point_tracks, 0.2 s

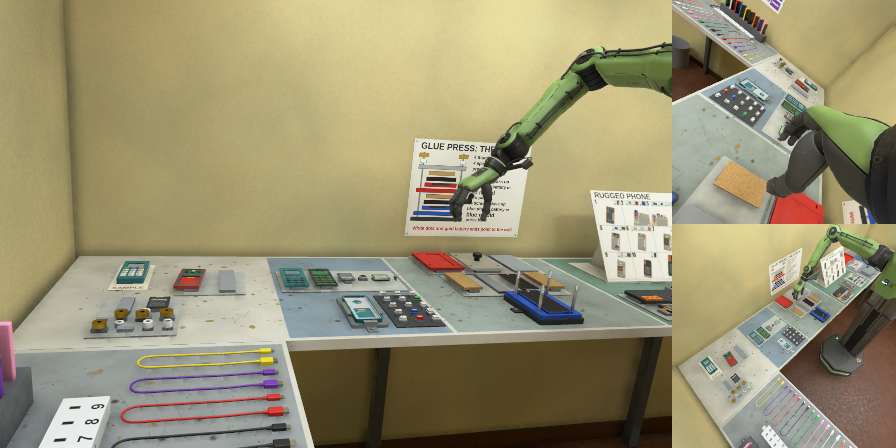R 372 -22 1396, -9 97 23, -96 -3 -27, 63, tips 15 8 124, 24 86 125, 6 86 125, -10 40 66. Base. Camera 478, 7 -97 -23
0: (476.5, 171.9, 1.368)
1: (483.1, 215.5, 1.407)
2: (456.3, 214.6, 1.385)
3: (0.015, 0.008, 0.124)
4: (0.024, 0.086, 0.125)
5: (0.006, 0.086, 0.125)
6: (-0.010, 0.040, 0.066)
base: (0.000, 0.000, 0.000)

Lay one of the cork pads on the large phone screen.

0: (476.1, 177.2, 1.372)
1: (482.7, 220.6, 1.410)
2: (455.9, 219.7, 1.388)
